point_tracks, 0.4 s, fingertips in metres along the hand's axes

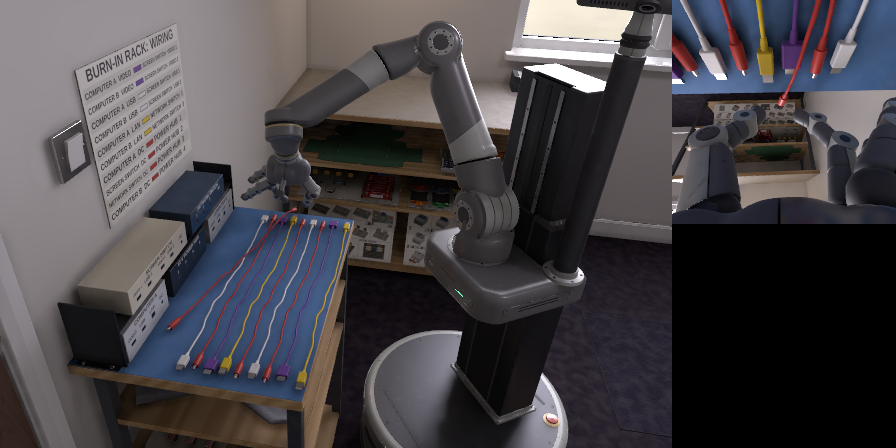R -120 -70 1475, 1 56 83, -97 -18 13, 37, tips 0 -37 176, 30 125 157, 0 23 178, -30 125 157. Base. Camera 756, 3 -85 -52
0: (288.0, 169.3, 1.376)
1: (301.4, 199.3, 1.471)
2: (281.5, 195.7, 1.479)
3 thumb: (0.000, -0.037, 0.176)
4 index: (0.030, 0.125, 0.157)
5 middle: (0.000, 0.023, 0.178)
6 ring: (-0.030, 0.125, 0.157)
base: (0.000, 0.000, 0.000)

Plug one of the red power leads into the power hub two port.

0: (287.7, 172.9, 1.373)
1: (296.8, 199.9, 1.474)
2: (286.3, 197.9, 1.477)
3 thumb: (0.000, -0.023, 0.175)
4 index: (0.030, 0.123, 0.159)
5 middle: (0.000, 0.014, 0.175)
6 ring: (-0.030, 0.123, 0.159)
